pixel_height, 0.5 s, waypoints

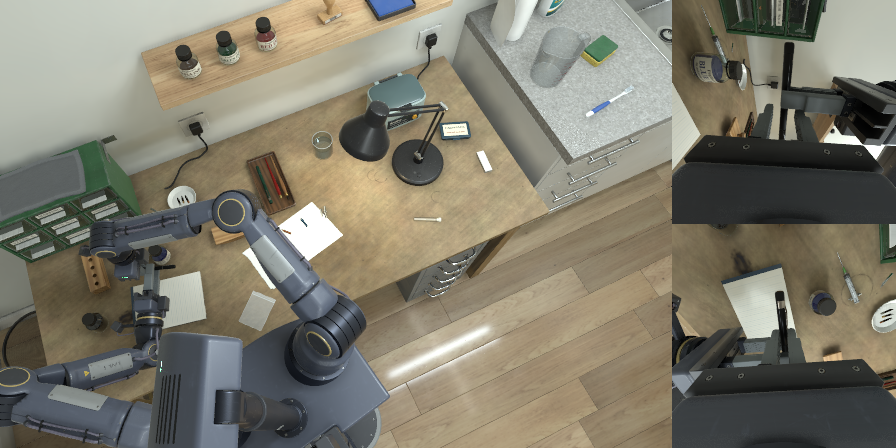R -545 1257 393, -1 100 0, -8 0 100, 10. L -520 1263 390, -8 0 100, 0 -100 0, 30. Base. Camera 1416, -2 92 38, 100 2 0

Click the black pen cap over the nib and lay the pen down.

R147269155500497500490 L145286165 B500500500
